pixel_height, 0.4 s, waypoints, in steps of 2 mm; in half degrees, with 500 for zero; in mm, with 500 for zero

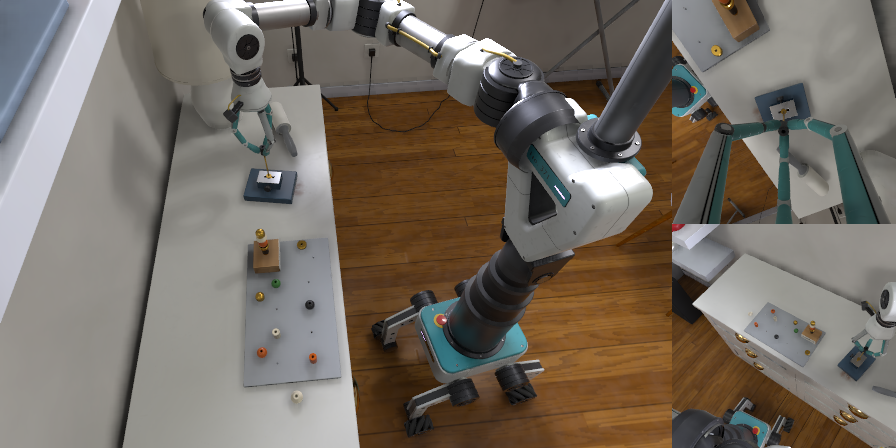R -187 736 719, 0 100 0, -61 0 80, 10, tips 0 -12 199, 10 6 199, -10 6 199. Camera 1689, -1 83 56, 100 1 0

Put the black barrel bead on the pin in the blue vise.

R264158459500499500490t500510497i488492495m514491494
